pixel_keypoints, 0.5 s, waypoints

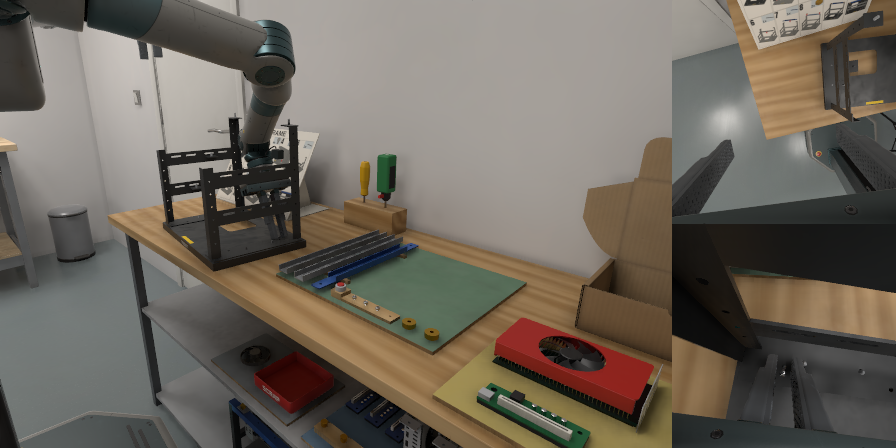R -152 26 1138, 26 96 -4, -79 19 -58, 18. L -570 -522 1316, 0 95 31, 63 24 -74, 128. Base. Camera 1219, 0 -95 -31

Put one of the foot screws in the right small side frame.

R424420493441483493429487493 L310182500323244500308248500 B500500500
